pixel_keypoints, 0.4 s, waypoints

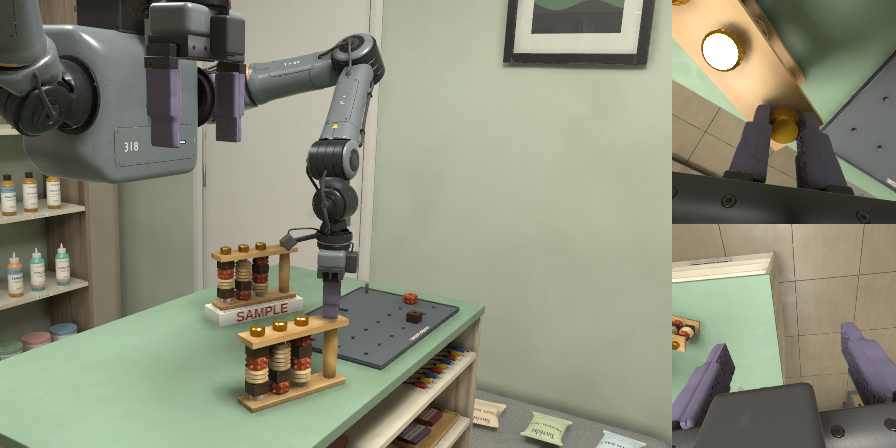R -141 -94 669, -4 98 20, -43 17 -89, 94. L -9 164 1247, -4 98 20, 11 -20 97, 25. Base. Camera 563, 4 -98 -20

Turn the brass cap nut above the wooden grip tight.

L497535500494617506496633494 B500500500
